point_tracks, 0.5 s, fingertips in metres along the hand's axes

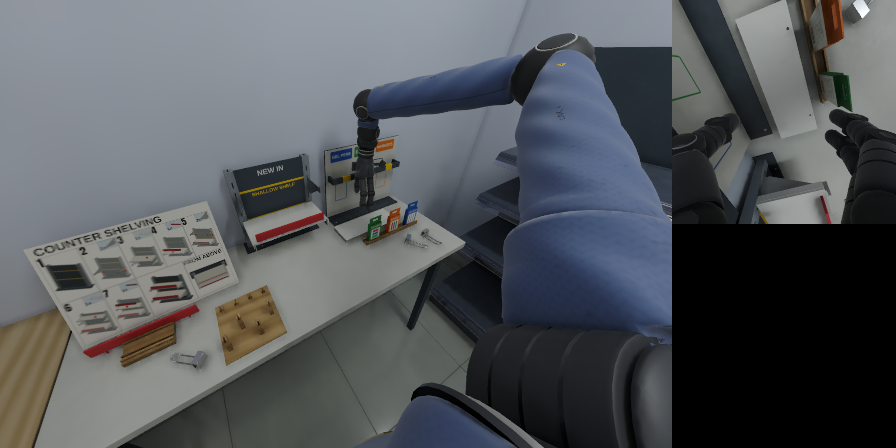R 106 -115 947, -3 79 61, 17 60 -78, 118, tips 0 -71 177, 15 70 178, -15 69 178. Base. Camera 656, 0 -79 -61
0: (363.1, 169.1, 0.875)
1: (356.2, 188.0, 1.001)
2: (364.5, 204.5, 0.894)
3 thumb: (0.000, -0.071, 0.177)
4 index: (0.015, 0.070, 0.178)
5 middle: (-0.015, 0.069, 0.178)
base: (0.000, 0.000, 0.000)

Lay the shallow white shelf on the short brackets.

0: (367.1, 185.8, 0.936)
1: (356.2, 202.4, 1.057)
2: (373.9, 217.6, 0.961)
5 middle: (-0.015, 0.070, 0.178)
